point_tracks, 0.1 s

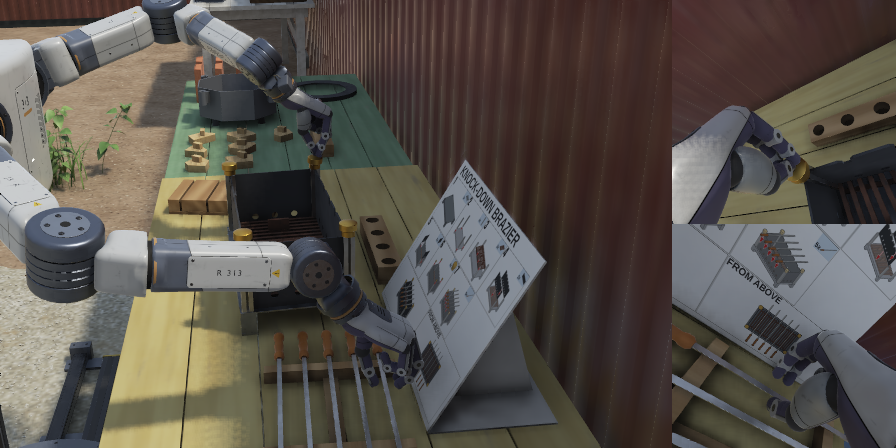R 75 227 1192, 2 92 39, 100 -5 6, 21, tips 15 29 125, 24 65 125, 6 64 125, -10 40 66, -22 40 59. L -43 -156 1694, 4 92 39, -93 18 -33, 0, tips 16 -46 122, 25 -50 125, 6 -46 122, -10 -44 55, -22 -42 50. Base. Camera 732, -2 -92 -39
0: (386.0, 304.9, 1.144)
1: (371.7, 377.0, 1.191)
2: (399.0, 375.4, 1.193)
3: (0.015, 0.029, 0.125)
4: (0.024, 0.065, 0.125)
5: (0.006, 0.064, 0.125)
6: (-0.010, 0.040, 0.066)
7: (-0.022, 0.040, 0.059)
10: (312.0, 92.9, 1.646)
11: (310.3, 149.6, 1.690)
12: (319.2, 148.2, 1.697)
13: (0.016, -0.046, 0.122)
14: (0.025, -0.050, 0.125)
15: (0.006, -0.046, 0.122)
16: (-0.010, -0.044, 0.055)
17: (-0.022, -0.042, 0.050)
base: (0.000, 0.000, 0.000)

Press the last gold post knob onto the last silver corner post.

0: (387.8, 305.9, 1.146)
1: (373.2, 377.8, 1.192)
2: (400.5, 376.3, 1.195)
3: (0.015, 0.029, 0.124)
4: (0.024, 0.064, 0.125)
6: (-0.010, 0.039, 0.066)
7: (-0.021, 0.040, 0.059)
10: (313.0, 106.5, 1.658)
11: (309.7, 162.4, 1.703)
12: (318.5, 161.1, 1.710)
13: (0.015, -0.052, 0.119)
14: (0.023, -0.046, 0.123)
15: (0.005, -0.046, 0.122)
16: (-0.010, -0.042, 0.058)
17: (-0.021, -0.041, 0.053)
